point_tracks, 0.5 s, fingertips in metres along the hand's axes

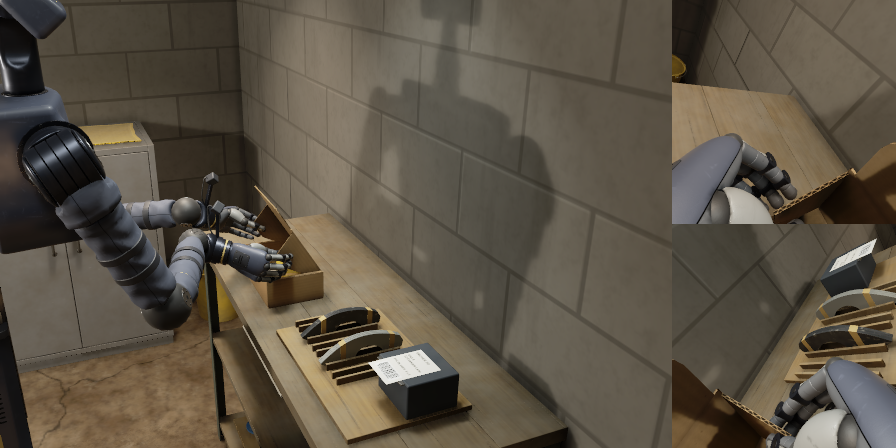R -122 81 1643, 73 4 68, 62 37 -69, 0, tips 16 40 124, 21 54 125, 4 54 125, -13 51 121, -27 51 109. L -204 7 1833, 90 39 18, 9 24 -97, 17, tips 16 -31 125, 21 -63 125, 4 -63 125, -13 -63 121, -28 -65 110. Base. Camera 809, 0 -93 -37
0: (244.2, 255.8, 1.562)
1: (282.6, 254.7, 1.650)
2: (287.2, 258.0, 1.636)
3 thumb: (0.016, 0.040, 0.124)
4 index: (0.021, 0.054, 0.125)
5 middle: (0.004, 0.054, 0.125)
6 ring: (-0.013, 0.051, 0.121)
7 little: (-0.027, 0.051, 0.109)
10: (218.4, 208.4, 1.811)
11: (259.7, 227.4, 1.815)
12: (259.9, 224.1, 1.851)
13 thumb: (0.016, -0.031, 0.125)
14 index: (0.021, -0.063, 0.125)
15 middle: (0.004, -0.063, 0.125)
16 ring: (-0.013, -0.063, 0.121)
17 little: (-0.028, -0.065, 0.110)
base: (0.000, 0.000, 0.000)

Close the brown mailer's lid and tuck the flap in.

0: (244.5, 256.1, 1.562)
1: (282.6, 254.9, 1.651)
2: (287.3, 258.2, 1.638)
3 thumb: (0.017, 0.059, 0.117)
4 index: (0.020, 0.046, 0.122)
5 middle: (0.004, 0.050, 0.122)
6 ring: (-0.012, 0.046, 0.119)
10: (204.1, 196.0, 1.815)
11: (242.5, 220.2, 1.801)
12: (245.4, 213.6, 1.863)
13 thumb: (0.015, -0.016, 0.125)
14 index: (0.021, -0.076, 0.126)
15 middle: (0.004, -0.077, 0.125)
16 ring: (-0.013, -0.077, 0.121)
17 little: (-0.028, -0.079, 0.110)
